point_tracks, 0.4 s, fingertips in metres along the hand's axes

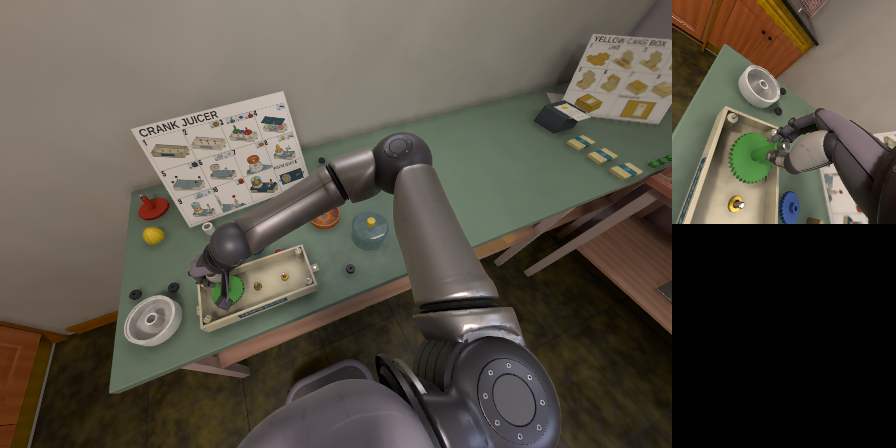R -267 131 543, 0 57 82, -99 -12 8, 10, tips 13 28 104, 21 50 105, 6 52 105, -8 36 47. Base. Head -22 55. Camera 634, 0 -57 -82
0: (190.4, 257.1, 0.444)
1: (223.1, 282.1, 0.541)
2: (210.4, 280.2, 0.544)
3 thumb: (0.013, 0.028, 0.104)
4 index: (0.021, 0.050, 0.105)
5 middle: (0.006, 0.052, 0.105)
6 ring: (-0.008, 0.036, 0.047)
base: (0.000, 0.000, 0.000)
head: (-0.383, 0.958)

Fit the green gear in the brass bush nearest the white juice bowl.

0: (196.1, 262.8, 0.463)
1: (224.6, 285.7, 0.560)
2: (216.5, 284.5, 0.562)
3 thumb: (0.015, 0.042, 0.099)
4 index: (0.019, 0.043, 0.103)
5 middle: (0.005, 0.045, 0.102)
head: (-0.381, 0.957)
